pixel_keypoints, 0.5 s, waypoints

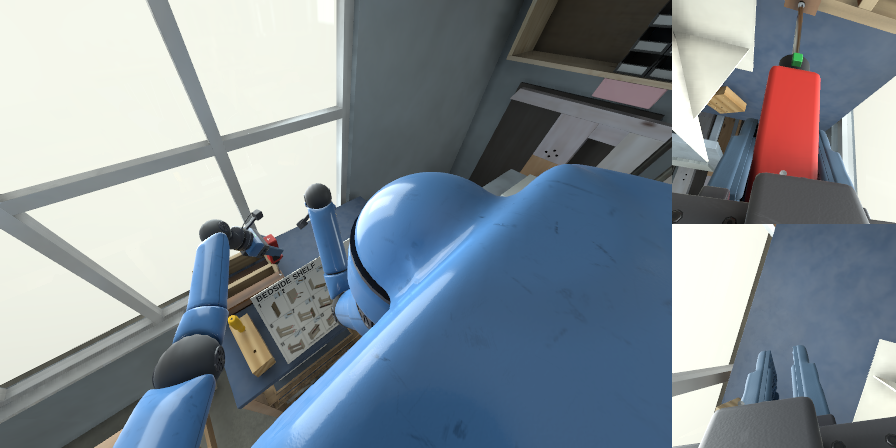R -53 -47 851, -1 13 99, 86 50 -6, 17. L -215 81 787, 48 25 84, -64 -55 53, 46. Base. Head -55 47. Camera 1761, 0 -68 -73

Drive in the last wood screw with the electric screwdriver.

R483470501 L413528519436531513443545521 B500500500 E500500
